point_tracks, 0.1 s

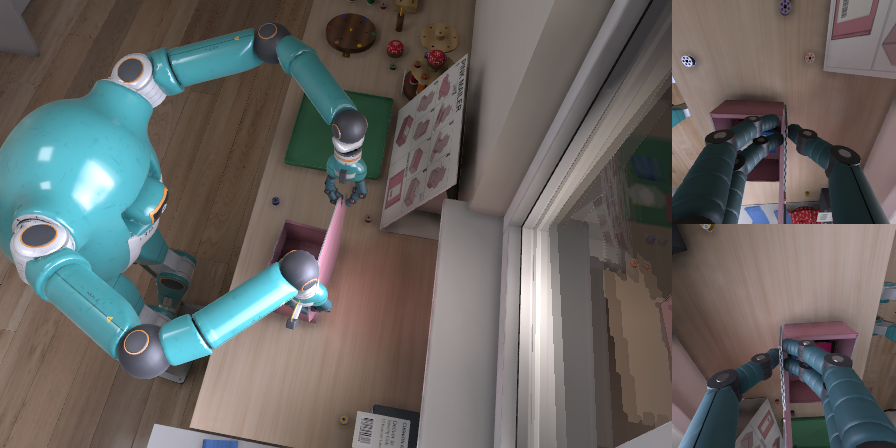R -57 176 1330, 4 40 92, -96 -25 15, 0, tips 0 -10 145, 12 5 146, -12 5 145. L 20 -57 1476, -4 62 78, 96 23 -14, 4, tips 0 11 146, 12 -14 147, -12 -7 147. Base. Camera 2234, 3 -51 -86
0: (303.8, 288.2, 1.220)
1: (313.0, 306.2, 1.328)
2: (304.2, 303.7, 1.331)
3: (0.000, -0.010, 0.145)
4: (0.012, 0.005, 0.146)
5: (-0.012, 0.005, 0.145)
10: (346.0, 163.7, 1.382)
11: (348.4, 200.1, 1.474)
12: (338.6, 197.8, 1.477)
13: (0.000, 0.011, 0.146)
14: (0.012, -0.014, 0.147)
15: (-0.012, -0.007, 0.147)
base: (0.000, 0.000, 0.000)

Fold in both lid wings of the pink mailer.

0: (303.8, 288.2, 1.220)
1: (313.0, 306.1, 1.328)
2: (304.1, 303.6, 1.331)
3: (0.000, 0.004, 0.138)
4: (0.012, -0.006, 0.141)
5: (-0.012, -0.004, 0.141)
10: (345.9, 163.8, 1.382)
11: (348.2, 200.1, 1.474)
12: (338.6, 197.9, 1.477)
13: (0.000, 0.014, 0.146)
14: (0.012, -0.009, 0.147)
15: (-0.012, -0.006, 0.146)
